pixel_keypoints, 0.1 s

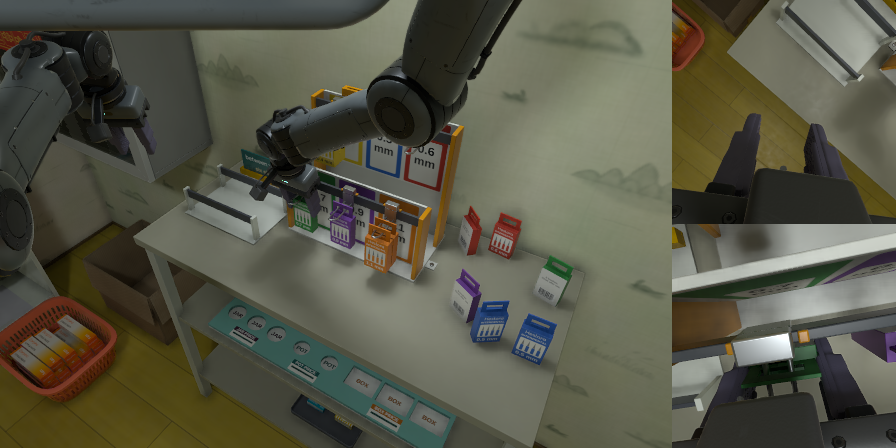R -72 -42 1021, 16 58 80, 85 34 -41, 51. L -362 -144 837, 2 49 87, 100 0 -2, 40. Base. Camera 753, -1 -76 -65

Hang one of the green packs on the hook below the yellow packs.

R454416500451461503483480496 L272308500 B500500500
